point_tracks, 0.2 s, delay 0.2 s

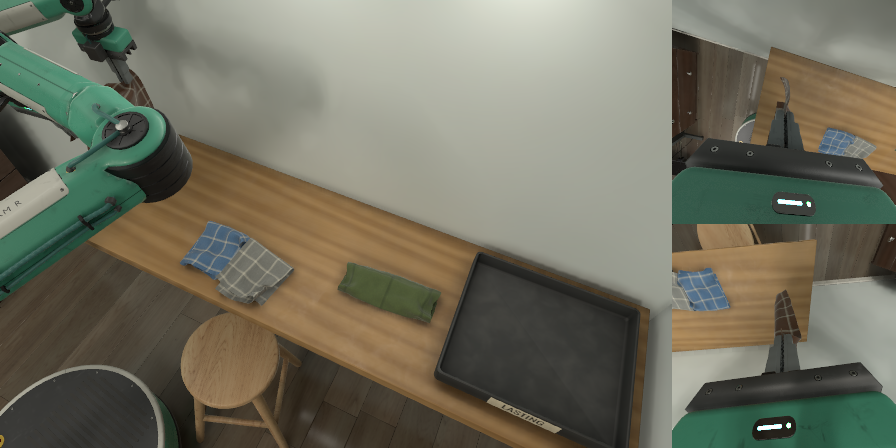R -528 -188 924, 10 37 93, -94 -27 21, 2. L -480 -334 1045, 4 52 86, 94 27 -21, 2. Base. Camera 927, 0 -60 -80
0: (29.2, 91.7, 0.813)
1: (76.3, 130.6, 0.922)
2: (67.3, 128.1, 0.926)
10: (98.1, 29.4, 0.942)
11: (127.8, 76.7, 1.043)
12: (119.5, 74.7, 1.047)
base: (0.000, 0.000, 0.000)

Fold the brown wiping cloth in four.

0: (29.1, 91.7, 0.813)
1: (76.8, 130.8, 0.922)
2: (66.7, 127.9, 0.927)
10: (98.1, 29.4, 0.942)
11: (127.3, 76.6, 1.043)
12: (119.9, 74.8, 1.047)
